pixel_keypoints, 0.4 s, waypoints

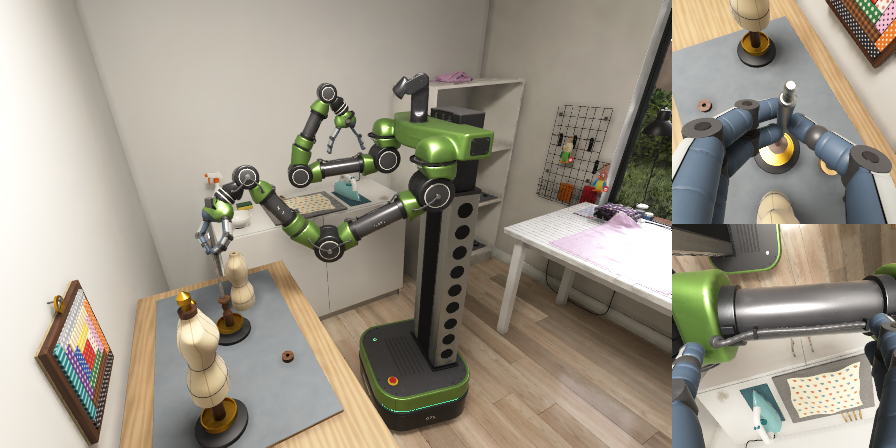R 43 -325 1403, 5 90 43, -98 14 -17, 126, tips 0 -75 146, 12 74 147, -12 74 147. L -346 72 922, -1 94 -33, -100 2 9, 2, tips 0 11 144, 12 -9 146, -12 -8 145. Base. Camera 1599, -5 -90 -43

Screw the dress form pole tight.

R508342500525383500492388500 L400483469377536503378539494t500490496i500510496m500509497 B500499500
